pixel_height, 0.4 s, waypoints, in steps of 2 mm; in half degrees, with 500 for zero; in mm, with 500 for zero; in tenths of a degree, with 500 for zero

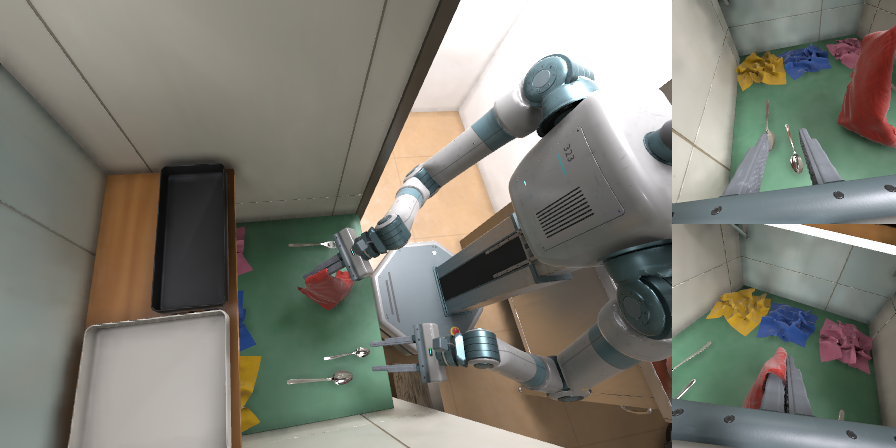R 32 876 223, -74 59 -31, -39 -1 92, 2. L 213 906 29, -77 64 -5, -6 0 100, 47. Base. Camera 1850, 11 91 40, 99 -12 0

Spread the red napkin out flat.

R309289473502491493498 L376355472 B500500500
